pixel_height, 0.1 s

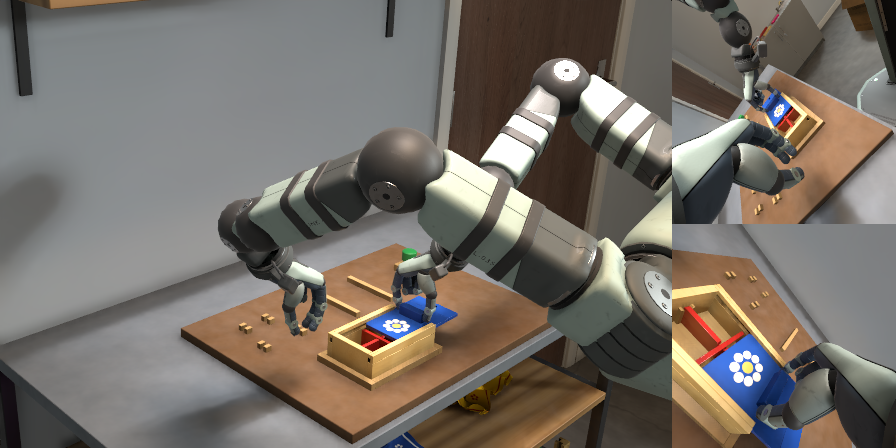R 156 693 1314, -1 100 -1, -72 0 69, 29, tips 12 10 104, 12 65 105, 5 38 52, -8 36 46. L -20 632 1139, 0 100 0, -71 0 -71, 14, tips 13 -26 104, 20 -53 105, 6 -52 105, -8 -34 55. Base. Camera 771, 2 38 92, 100 -4 0

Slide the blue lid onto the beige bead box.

R398315078500500500485t501518497i502482496m500500500r500500500 L302324139t500501500i500500500m500500500r500500500 B500500500
